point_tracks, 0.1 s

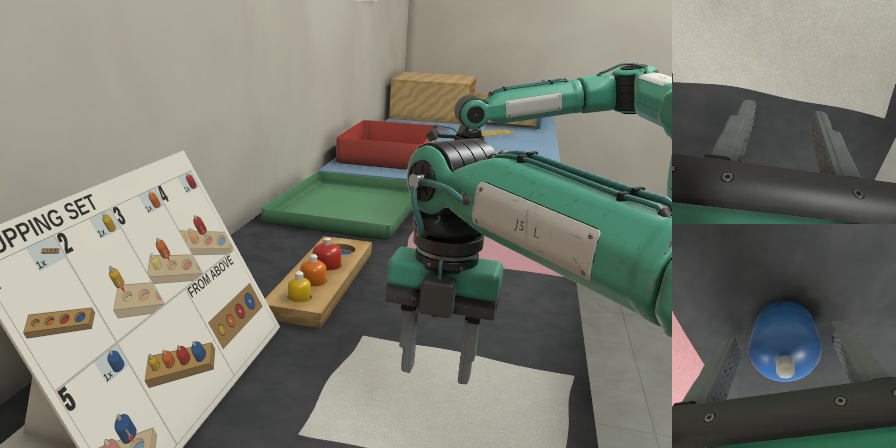R 310 -64 1631, -3 95 32, 29 -30 91, 81. L 108 151 723, -4 95 32, 94 14 -30, 50. Base. Camera 478, 3 -95 -32
0: (467.3, 147.9, 1.592)
1: (460.1, 202.1, 1.585)
2: (464.9, 191.1, 1.677)
10: (445.3, 259.6, 0.684)
11: (467.9, 370.0, 0.712)
12: (403.5, 356.8, 0.733)
base: (0.000, 0.000, 0.000)

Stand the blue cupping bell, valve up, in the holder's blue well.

0: (467.1, 151.2, 1.595)
1: (459.9, 205.4, 1.587)
2: (464.6, 194.2, 1.679)
10: (445.6, 260.0, 0.684)
11: (468.2, 370.3, 0.712)
12: (403.8, 357.1, 0.733)
